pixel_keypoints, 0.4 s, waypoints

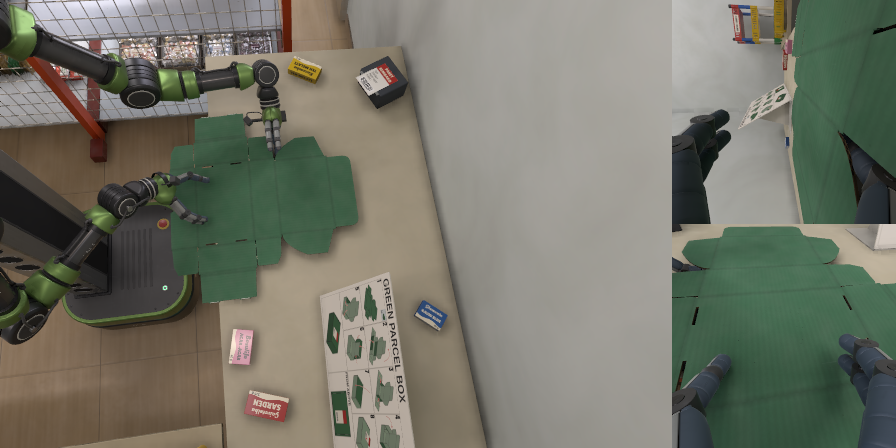R -386 -71 1328, 76 23 61, 3 92 -39, 112, tips 0 -65 145, 12 64 147, -12 64 147. L -175 -206 1350, 15 96 -22, -1 22 98, 112, tips 0 65 145, 12 -63 147, -12 -63 147. Base. Camera 2103, 8 -31 -95

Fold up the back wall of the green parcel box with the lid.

R342446530387430514380493511t500500500m500500500 L436339500443405497438382503t500499501i500500500m500500500 B500500500
